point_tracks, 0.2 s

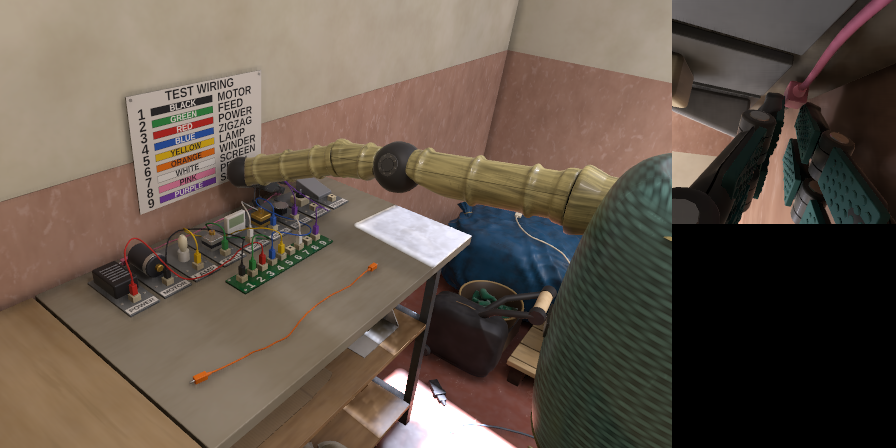R -179 -127 1673, 34 6 94, -85 -39 34, 12. Base. Camera 773, 7 -87 -50
0: (260.5, 177.3, 1.560)
1: (282.6, 184.6, 1.667)
2: (274.4, 180.9, 1.678)
base: (0.000, 0.000, 0.000)

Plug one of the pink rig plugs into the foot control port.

0: (262.6, 164.9, 1.542)
1: (283.3, 172.7, 1.651)
2: (278.1, 170.3, 1.658)
